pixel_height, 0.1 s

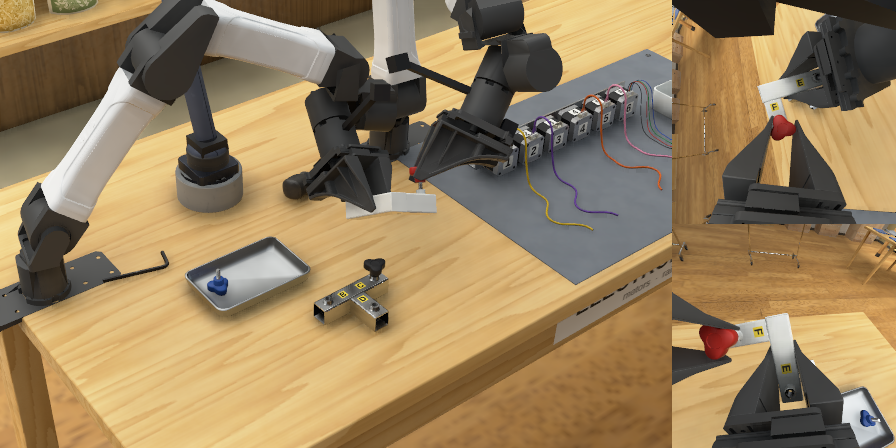R 68 841 1171, 26 45 -85, -83 -35 -44, 25. L 119 814 1203, -41 66 -63, -12 65 75, 27. Camera 986, 1 60 80, 100 -2 0

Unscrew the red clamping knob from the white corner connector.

R378202145500500500490 L417171172497470525498
